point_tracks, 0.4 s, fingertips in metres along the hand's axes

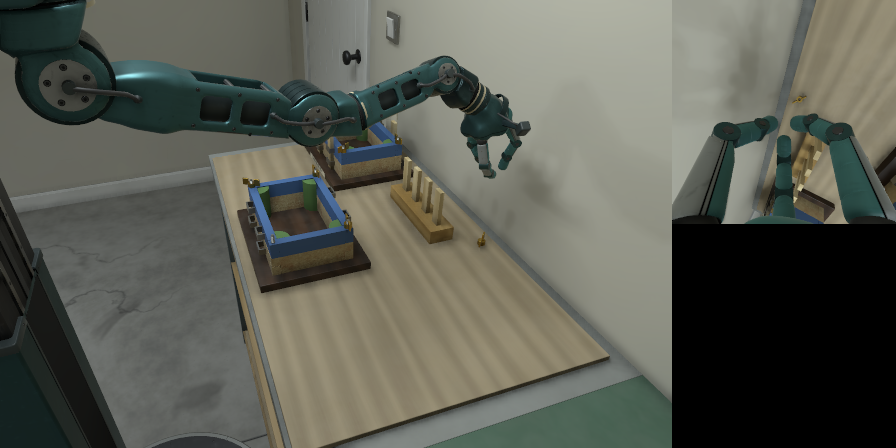R 325 -119 1026, 33 72 61, -94 29 16, 18, tips 0 -17 153, 15 9 152, -15 9 152. Base. Camera 709, -2 -83 -56
0: (484.1, 115.7, 0.953)
1: (501.6, 162.5, 1.023)
2: (483.1, 168.2, 1.029)
3 thumb: (0.000, -0.017, 0.153)
4 index: (0.015, 0.009, 0.152)
5 middle: (-0.015, 0.009, 0.152)
base: (0.000, 0.000, 0.000)

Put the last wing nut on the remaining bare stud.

0: (480.8, 136.1, 0.977)
1: (498.1, 180.4, 1.047)
2: (480.1, 185.9, 1.053)
3 thumb: (0.000, -0.018, 0.153)
